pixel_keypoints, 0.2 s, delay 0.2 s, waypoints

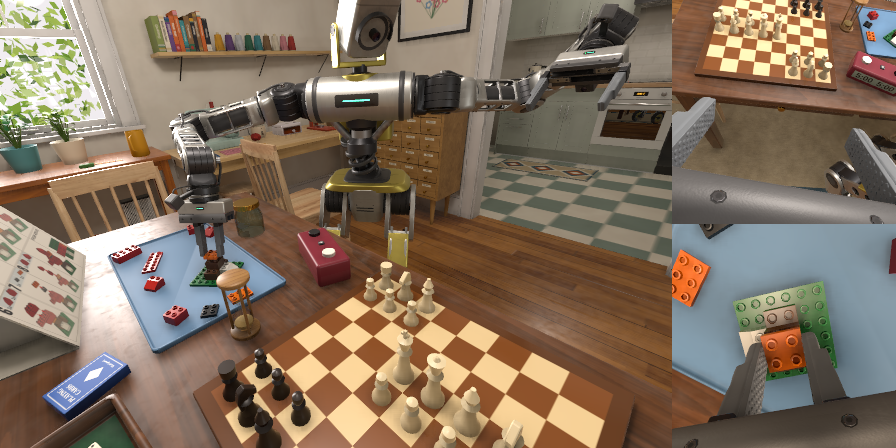R -293 64 727, 4 97 24, -99 1 11, 31. L 441 -234 594, -59 79 -16, -58 -28 76, 110. Base. Camera 428, -6 -90 -43

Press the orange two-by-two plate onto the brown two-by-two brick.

R369467504384542504369542503 L754253501 B499500500
